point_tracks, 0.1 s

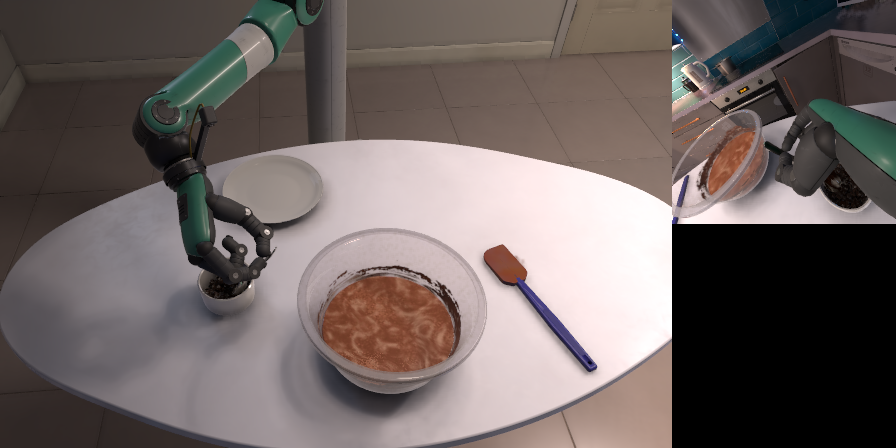R -106 59 859, 80 51 31, -29 79 -54, 0, tips 24 44 134, 28 67 135, 9 54 84. Camera 787, 0 -69 -72
0: (194.2, 221.2, 0.821)
1: (266.8, 256.7, 0.864)
2: (262.0, 267.7, 0.853)
3: (0.024, 0.044, 0.134)
4: (0.028, 0.067, 0.135)
5: (0.009, 0.054, 0.084)

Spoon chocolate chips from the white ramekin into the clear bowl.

0: (204.4, 224.1, 0.818)
1: (272.5, 261.4, 0.872)
2: (267.9, 272.5, 0.861)
3: (0.025, 0.048, 0.132)
4: (0.028, 0.065, 0.134)
